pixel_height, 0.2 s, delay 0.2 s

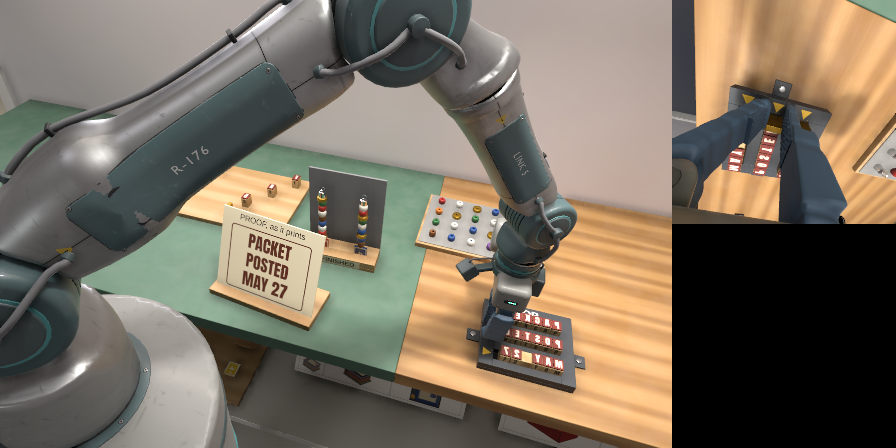R 279 644 508, 1 100 5, 30 -5 95, 18. Base. Camera 686, 1 65 76, 100 -2 0

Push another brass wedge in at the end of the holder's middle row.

R492322034497500501496 B500500500
